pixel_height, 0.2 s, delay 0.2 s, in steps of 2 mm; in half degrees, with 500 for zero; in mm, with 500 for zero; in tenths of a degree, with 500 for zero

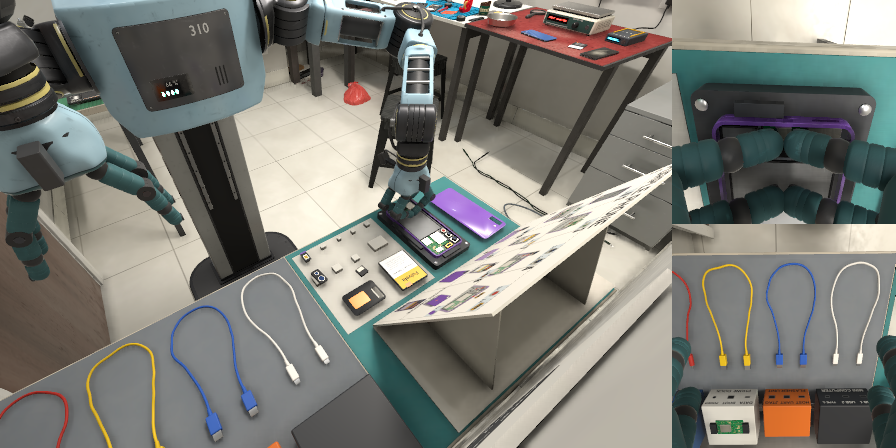R -255 251 245, 0 100 0, 83 0 56, 112, tips 19 -66 131, 19 66 131, -19 66 131, -19 -66 131. L 143 522 538, 4 100 -5, 82 0 58, 0, tips 19 8 108, 19 -8 108, -19 -6 108, -19 6 108. Base. Camera 1297, -2 71 70, 100 3 0

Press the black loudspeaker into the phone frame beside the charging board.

R105228523500500500500 L405213388500500500503t500502500i500498500m500496501r500504501 B500500500
